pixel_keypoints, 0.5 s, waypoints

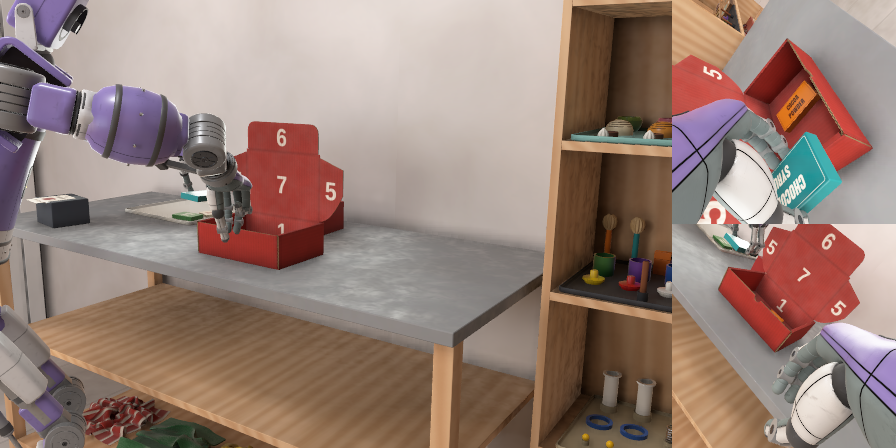R -197 12 1256, 2 93 37, 20 -37 91, 24, tips 15 27 124, 24 67 125, 6 66 125, -10 41 66. L -339 -80 1725, 7 85 52, -89 -18 43, 50, tips 15 -14 125, 24 -78 126, 6 -79 125, -10 -43 56. Base. Camera 433, 1 -98 -21

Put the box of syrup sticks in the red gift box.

R387414500388514502395502498t500500500m500500500r500500501 L391429479395490480413493482t501485498i499508499m500507499r500499500 B500500500
